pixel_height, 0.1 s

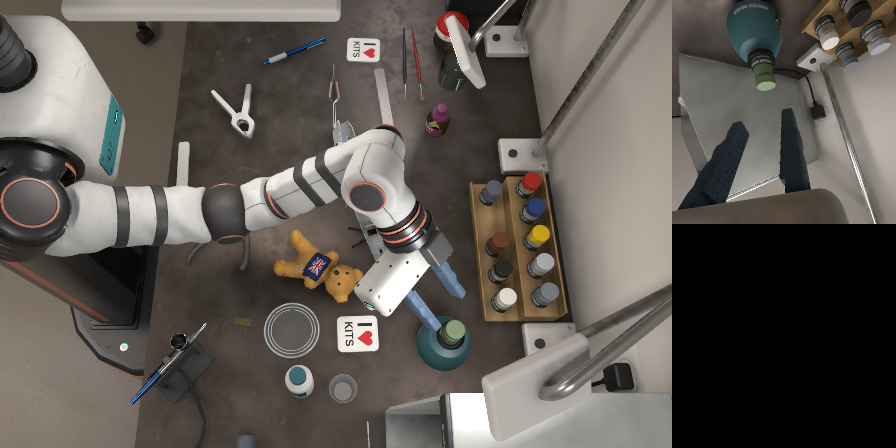R 163 742 210, 56 69 -46, 64 0 77, 46. Camera 917, 1 92 39, 100 -1 0

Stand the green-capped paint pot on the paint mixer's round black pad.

R448284190500500500500
